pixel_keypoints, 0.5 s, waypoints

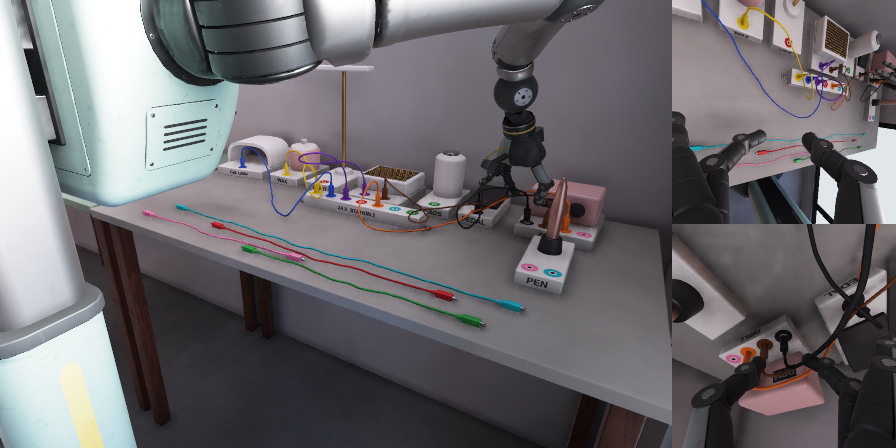R 408 -65 920, 32 78 54, -47 -36 81, 41, tips 0 -30 145, 23 101 131, 0 28 147, -23 101 131. L -274 -265 1035, 56 76 34, 73 -26 -63, 40, tips 0 30 145, 23 -103 129, 0 -28 146, -23 -103 129. Base. Camera 1180, -1 -92 -39

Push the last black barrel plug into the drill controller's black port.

R682392508698470508675457507t500499500i500503497m500501500r500502498 L353271500t500500500i500501500m500500500r500501500 B500500500
